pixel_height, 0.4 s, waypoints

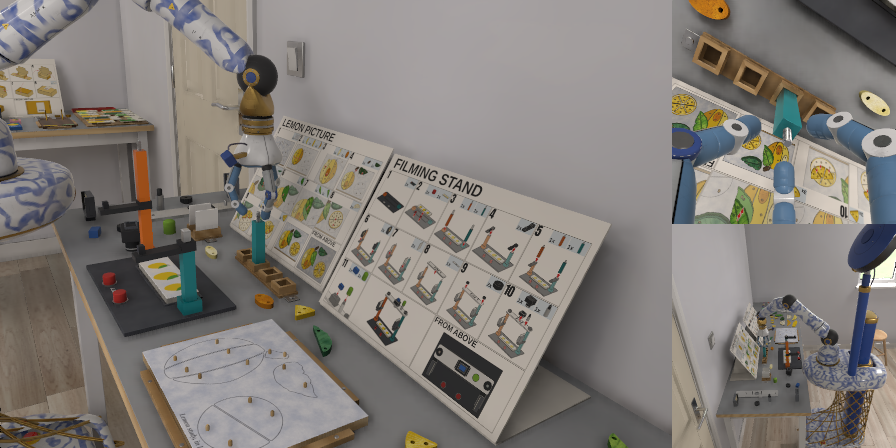R -138 341 1044, 0 100 -1, -53 1 85, 42, tips 0 -29 146, 25 14 147, -25 14 147. Base. Camera 476, 1 33 94, 100 -4 0

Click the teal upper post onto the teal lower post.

R258223101500500500501t500501500i500501500m500500500 B500500500
